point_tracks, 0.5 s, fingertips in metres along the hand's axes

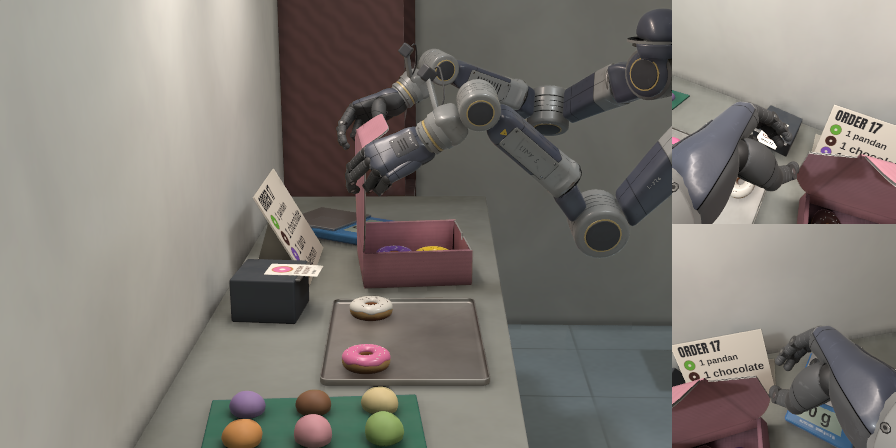R 39 -165 2168, -32 85 -41, -88 -11 46, 28, tips 15 25 124, 24 68 125, 7 69 126, -10 40 66, -21 39 59. L 50 -72 1818, -36 54 76, 85 -16 51, 28, tips 15 -25 124, 23 -68 125, 6 -68 126, -10 -40 66, -21 -39 60. Base. Camera 618, -2 -97 -26
0: (372.7, 92.8, 2.218)
1: (365.1, 141.5, 2.157)
2: (343.9, 139.9, 2.179)
3 thumb: (0.015, 0.025, 0.124)
4 index: (0.024, 0.068, 0.125)
5 middle: (0.007, 0.069, 0.126)
6 ring: (-0.010, 0.040, 0.066)
7 little: (-0.021, 0.039, 0.059)
10: (393.1, 137.7, 1.726)
11: (376.8, 178.4, 1.830)
12: (352.8, 182.4, 1.805)
13 thumb: (0.015, -0.025, 0.124)
14 index: (0.023, -0.068, 0.125)
15 middle: (0.006, -0.068, 0.126)
16 ring: (-0.010, -0.040, 0.066)
17 little: (-0.021, -0.039, 0.060)
base: (0.000, 0.000, 0.000)

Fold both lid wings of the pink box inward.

0: (373.1, 94.3, 2.198)
1: (365.6, 143.5, 2.137)
2: (344.0, 141.8, 2.159)
4 index: (0.024, 0.068, 0.126)
10: (391.9, 136.1, 1.744)
11: (375.8, 176.5, 1.848)
12: (352.0, 180.4, 1.824)
15 middle: (0.006, -0.069, 0.126)
17 little: (-0.021, -0.038, 0.059)
